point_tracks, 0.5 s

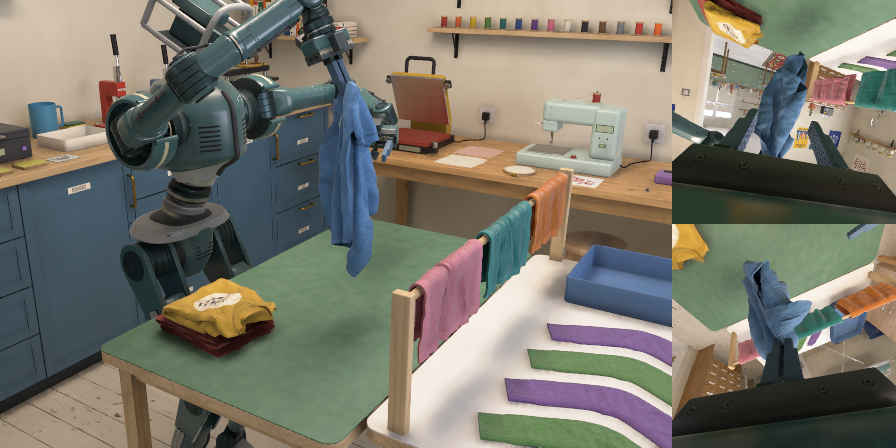R 20 -290 1486, 40 90 17, 62 -41 67, 4. L 83 -175 1756, -25 60 -76, 96 9 -26, 70. Base. Camera 1534, 0 -94 -33
0: (322.0, 35.1, 1.465)
1: (341.1, 89.5, 1.478)
2: (347.8, 86.5, 1.494)
10: (377.4, 130.8, 1.847)
11: (385.0, 155.3, 1.745)
12: (350.3, 153.2, 1.768)
base: (0.000, 0.000, 0.000)

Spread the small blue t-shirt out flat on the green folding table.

0: (325.6, 33.6, 1.464)
1: (341.2, 89.2, 1.481)
2: (348.3, 86.5, 1.492)
10: (375.0, 129.9, 1.826)
11: (383.2, 153.3, 1.721)
12: (348.0, 151.2, 1.743)
